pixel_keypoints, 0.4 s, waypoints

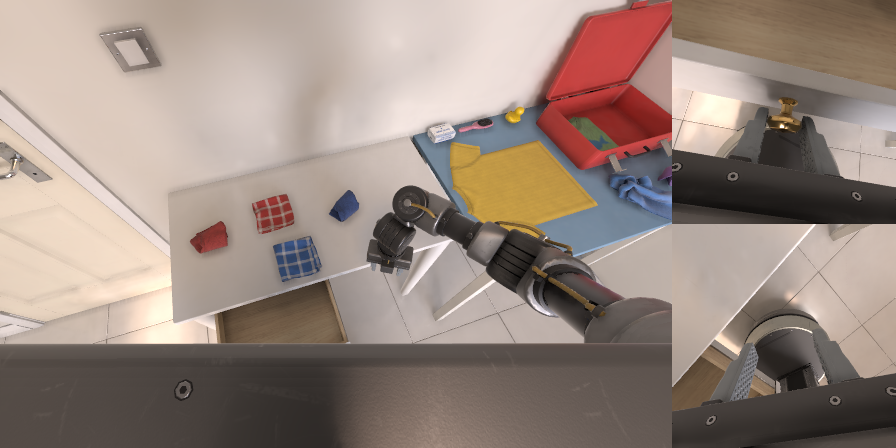R 144 128 838, 6 52 85, 97 18 -18, 60. L -124 440 828, -19 -12 97, 95 -26 15, 34. Base. Head 0 60. Camera 1622, 0 -50 -87

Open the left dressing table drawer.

R554538499535561499563570500 L457779499463728499448736501 B500500500
